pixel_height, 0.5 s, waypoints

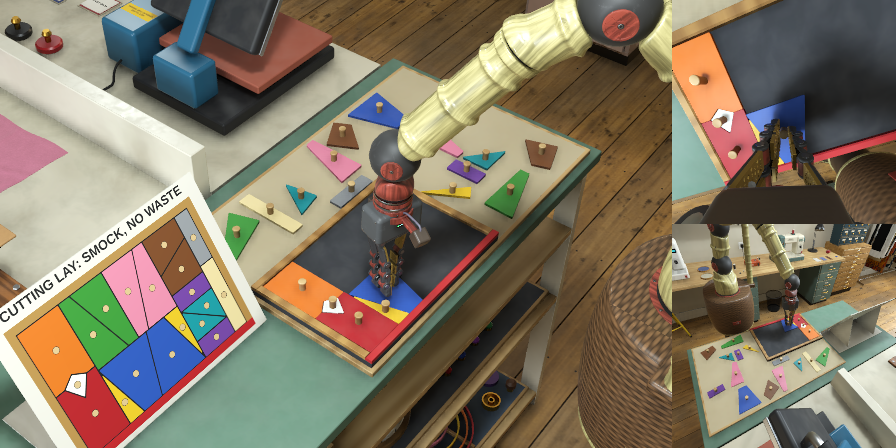R 83 1297 1209, -1 100 -1, 82 2 56, 12. Base. Camera 1354, 0 69 72, 100 1 0

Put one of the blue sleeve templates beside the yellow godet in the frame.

R387278055500500500513 B500500500
